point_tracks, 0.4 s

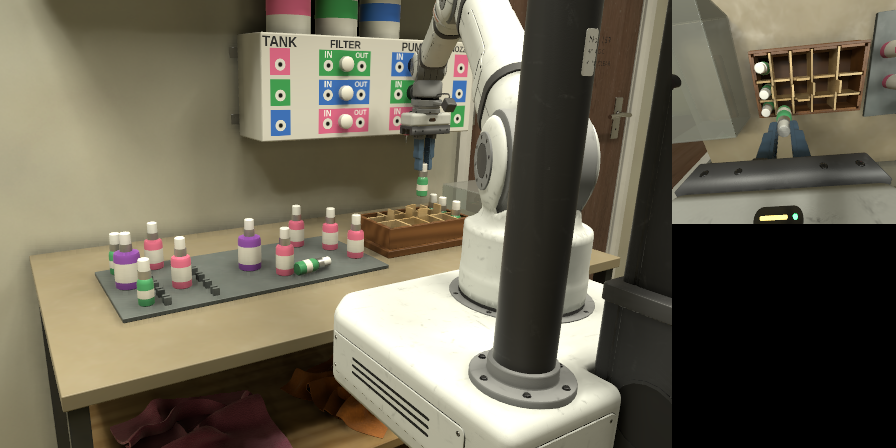R 206 -140 1332, -1 96 27, -86 12 -49, 17. Base. Camera 382, 2 -96 -26
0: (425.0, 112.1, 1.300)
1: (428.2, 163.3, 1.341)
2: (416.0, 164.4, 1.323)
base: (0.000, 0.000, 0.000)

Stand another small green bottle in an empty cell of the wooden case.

0: (423.1, 125.7, 1.309)
1: (424.1, 176.3, 1.346)
2: (417.4, 177.1, 1.336)
